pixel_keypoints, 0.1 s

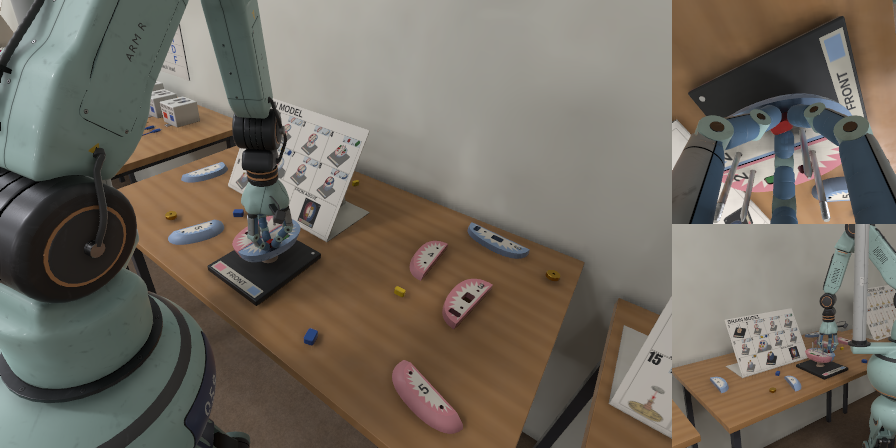R -145 37 797, -2 83 56, -100 -5 4, 11, tips 0 -12 147, 11 6 146, -14 8 146. Base. Camera 598, 4 -81 -58

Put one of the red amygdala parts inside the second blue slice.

R428452500439525500427523500t500499500i501500500m499500500 B500500500
